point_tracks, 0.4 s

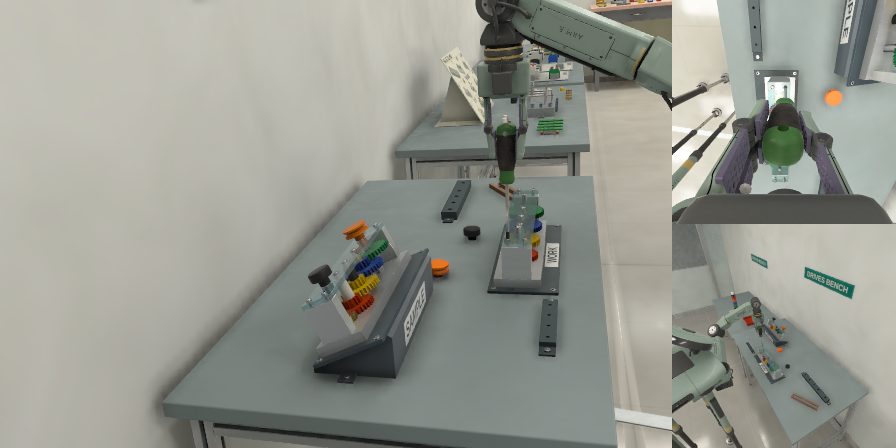R 298 -135 1217, 11 94 32, -95 0 32, 33. Base. Camera 568, -11 -94 -32
0: (503.1, 76.9, 1.178)
1: (521.0, 145.5, 1.208)
2: (490.1, 146.6, 1.225)
base: (0.000, 0.000, 0.000)

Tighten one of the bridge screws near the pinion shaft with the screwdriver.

0: (500.3, 79.0, 1.180)
1: (505.7, 149.1, 1.209)
2: (499.5, 147.1, 1.227)
